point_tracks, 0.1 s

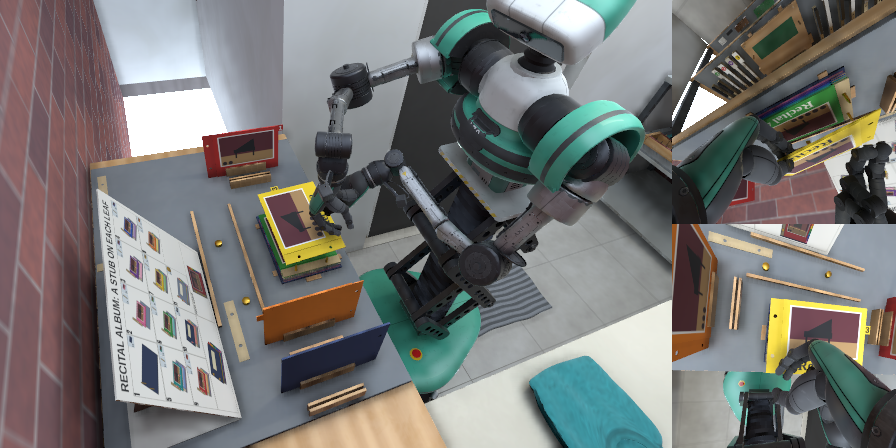R 16 6 963, 55 61 57, -82 29 50, 18, tips 15 30 124, 24 63 125, 7 63 125, -10 40 66, -21 39 59. L -43 -52 1059, -89 19 -42, 27 -51 -82, 0, tips 15 -38 124, 26 -50 125, 6 -53 125, -10 -43 56, -22 -42 51. Base. Camera 868, 11 -66 -74
0: (311.4, 191.8, 0.895)
1: (348.7, 223.3, 0.954)
2: (335.1, 227.9, 0.972)
3: (0.015, 0.030, 0.124)
4: (0.024, 0.063, 0.125)
5: (0.007, 0.063, 0.125)
6: (-0.010, 0.040, 0.066)
7: (-0.021, 0.039, 0.059)
10: (358.8, 194.9, 1.109)
11: (319.0, 200.5, 1.050)
12: (317.1, 204.8, 1.067)
13: (0.015, -0.038, 0.124)
14: (0.026, -0.050, 0.125)
15: (0.006, -0.053, 0.125)
16: (-0.010, -0.043, 0.056)
17: (-0.022, -0.042, 0.051)
base: (0.000, 0.000, 0.000)

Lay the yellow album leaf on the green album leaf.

0: (311.5, 191.9, 0.895)
1: (348.9, 223.4, 0.953)
2: (335.1, 228.1, 0.972)
4: (0.023, 0.063, 0.125)
10: (358.8, 194.9, 1.108)
11: (319.0, 200.4, 1.050)
12: (317.1, 204.8, 1.066)
13: (0.018, -0.063, 0.113)
14: (0.020, -0.037, 0.120)
15: (0.005, -0.042, 0.119)
16: (-0.011, -0.042, 0.056)
17: (-0.021, -0.041, 0.052)
